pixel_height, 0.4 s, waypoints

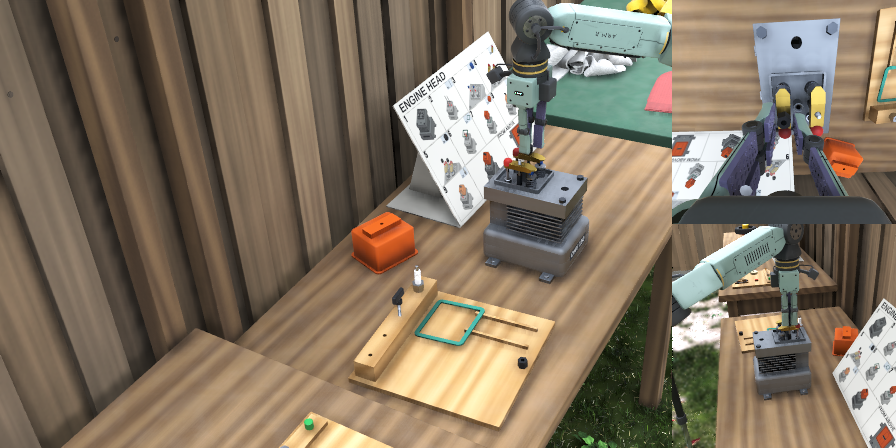R 280 848 1483, 0 100 0, -61 0 -79, 20. Base. Camera 1088, -6 56 83, 99 11 0

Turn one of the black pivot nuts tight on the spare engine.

R528140241500389500500
